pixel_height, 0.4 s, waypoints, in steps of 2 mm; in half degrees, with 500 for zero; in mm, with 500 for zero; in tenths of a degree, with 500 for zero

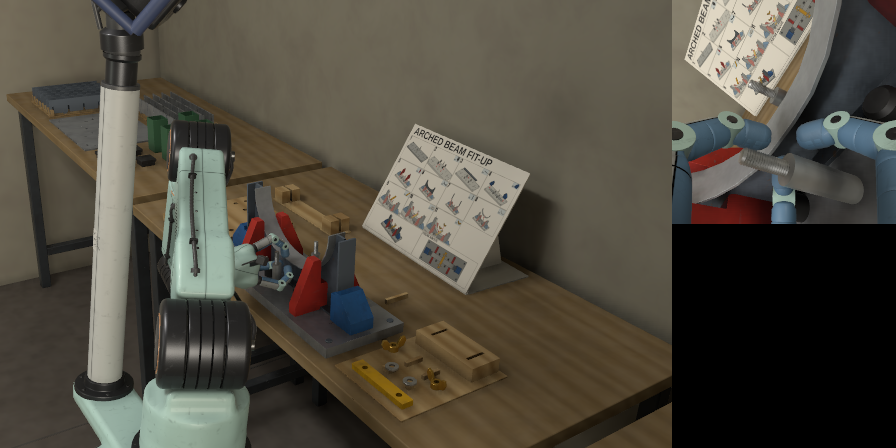R -79 767 1550, 81 15 57, -11 99 -10, 21, tips 0 -19 133, 17 9 133, -15 9 132. Base. Camera 1706, 1 40 92, 100 -4 0

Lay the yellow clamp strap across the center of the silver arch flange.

R283237499489501517501t500500500i500500500m500500500 B500500500
